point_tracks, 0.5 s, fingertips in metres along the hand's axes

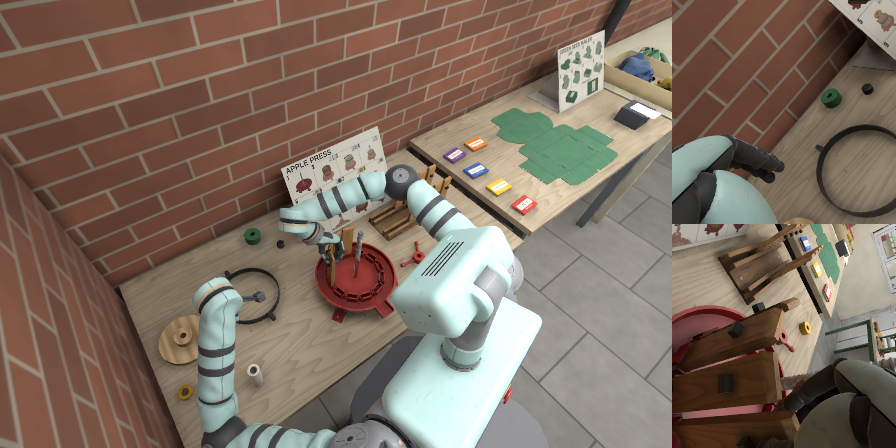R -13 104 1098, 8 85 53, 89 -30 35, 6, tips 13 29 104, 18 49 105, 3 47 105. L -258 190 906, 2 64 77, 49 67 -56, 81, tips 13 10 103, 18 -89 104, 3 -90 105. Base. Camera 1092, 3 -65 -76
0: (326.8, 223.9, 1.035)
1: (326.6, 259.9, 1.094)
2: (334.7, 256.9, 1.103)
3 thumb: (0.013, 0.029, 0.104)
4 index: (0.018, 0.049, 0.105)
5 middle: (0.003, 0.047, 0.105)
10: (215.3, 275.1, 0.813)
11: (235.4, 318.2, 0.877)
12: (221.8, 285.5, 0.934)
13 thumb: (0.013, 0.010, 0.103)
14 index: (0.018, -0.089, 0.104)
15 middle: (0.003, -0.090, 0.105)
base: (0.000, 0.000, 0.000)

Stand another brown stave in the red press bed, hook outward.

0: (326.7, 225.7, 1.041)
1: (327.5, 261.1, 1.100)
2: (333.6, 258.8, 1.107)
3 thumb: (0.014, 0.041, 0.101)
4 index: (0.017, 0.044, 0.103)
5 middle: (0.004, 0.042, 0.103)
10: (215.4, 275.1, 0.813)
11: (235.5, 318.2, 0.877)
12: (221.9, 285.5, 0.934)
